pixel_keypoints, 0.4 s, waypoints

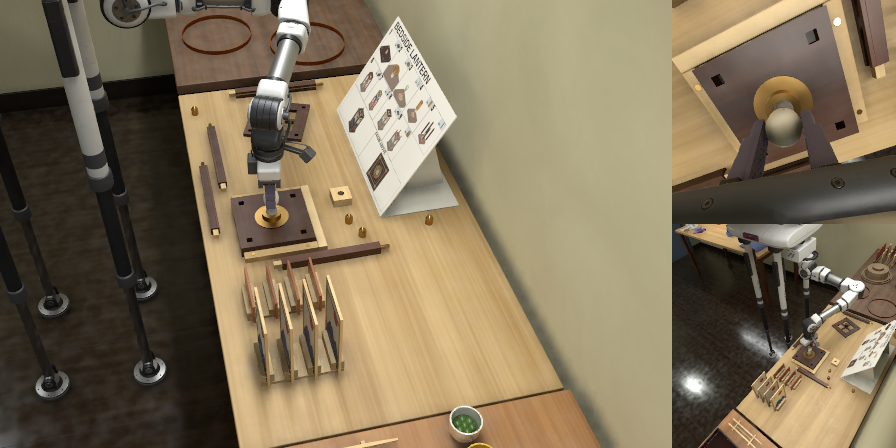R -143 -59 1750, -2 72 69, 6 69 -72, 34. Base. Camera 1275, 2 -71 -70

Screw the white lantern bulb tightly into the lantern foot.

R432394500434443503434475497 B500500500
